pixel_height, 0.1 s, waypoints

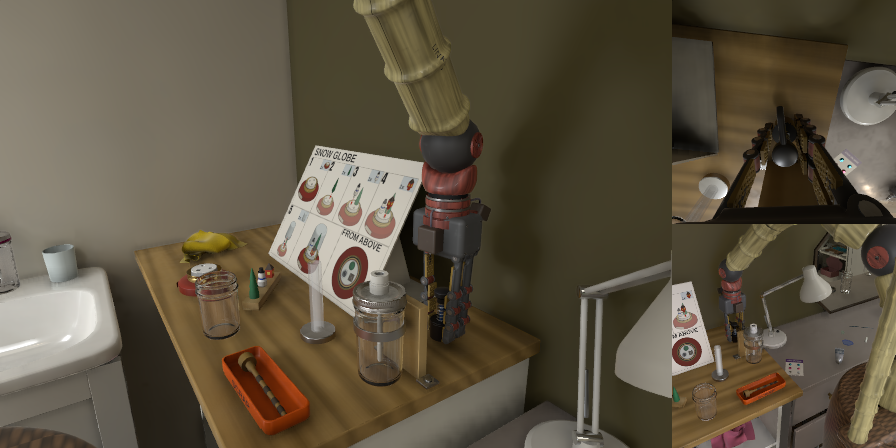R 156 346 616, -1 100 0, 63 0 -77, 33. Camera 382, -1 28 96, 100 3 0

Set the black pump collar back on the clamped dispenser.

R442278109500500499467
